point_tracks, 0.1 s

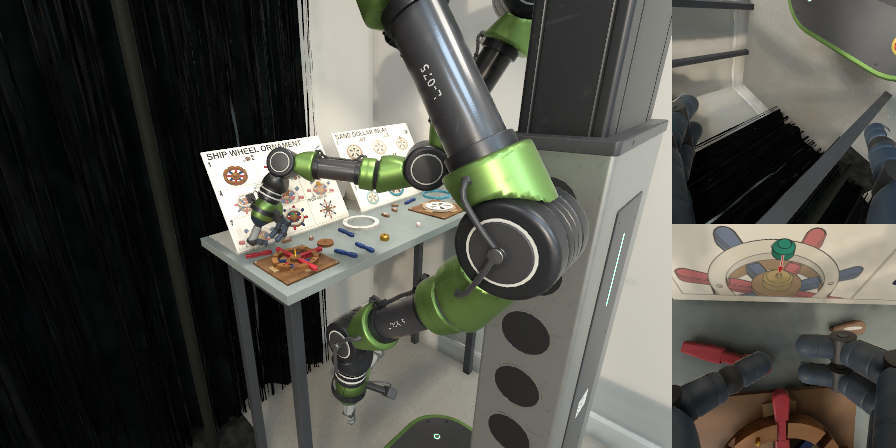R -182 51 1029, -3 75 66, 66 -48 58, 18, tips 0 -18 129, 12 17 131, -12 17 131. L 60 346 803, 25 44 86, -39 86 -32, 126, tips 0 75 145, 12 -74 147, -12 -74 147. Base. Camera 1225, -4 -94 -35
0: (265.7, 207.9, 0.950)
1: (264.3, 245.0, 1.018)
2: (274.6, 238.1, 1.040)
3: (0.000, -0.018, 0.129)
4: (0.012, 0.017, 0.131)
5: (-0.012, 0.017, 0.131)
10: (350.9, 378.7, 0.700)
11: (350.1, 417.5, 0.780)
12: (374.6, 349.9, 0.827)
13: (0.000, 0.075, 0.145)
14: (0.012, -0.074, 0.147)
15: (-0.012, -0.074, 0.147)
base: (0.000, 0.000, 0.000)

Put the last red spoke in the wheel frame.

0: (267.7, 204.8, 0.957)
1: (265.4, 246.3, 1.005)
2: (273.2, 239.6, 1.035)
4: (0.012, 0.016, 0.131)
5: (-0.012, 0.017, 0.130)
10: (350.9, 378.6, 0.700)
11: (350.1, 417.5, 0.780)
12: (374.6, 349.9, 0.827)
